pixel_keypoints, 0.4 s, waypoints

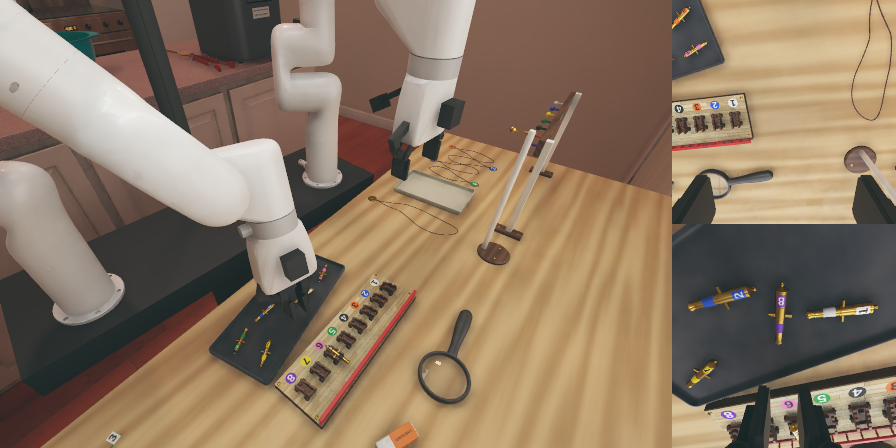R -72 136 571, 16 88 46, 81 -38 44, 19. L 144 -113 583, -1 76 65, 70 -46 55, 89. Camera 545, 1 -76 -65

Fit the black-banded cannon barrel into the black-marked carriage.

R490592363500692374515666389 L591304500
